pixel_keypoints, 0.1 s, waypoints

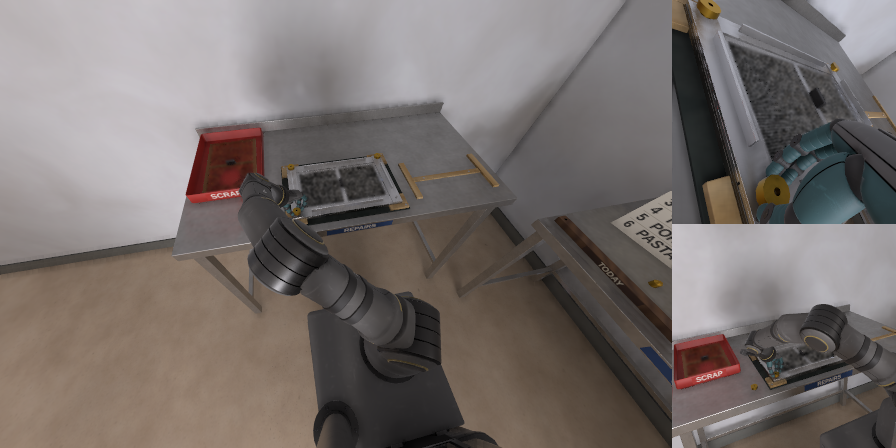R -136 -48 764, -1 58 82, 71 -57 41, 22, tips 11 22 104, 22 54 105, 6 59 106. Base. Head -12 54. Camera 630, 0 -58 -81

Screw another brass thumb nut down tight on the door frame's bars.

R451434482451480481463468487t500499500i500502500m500502500 B499501500 E495499
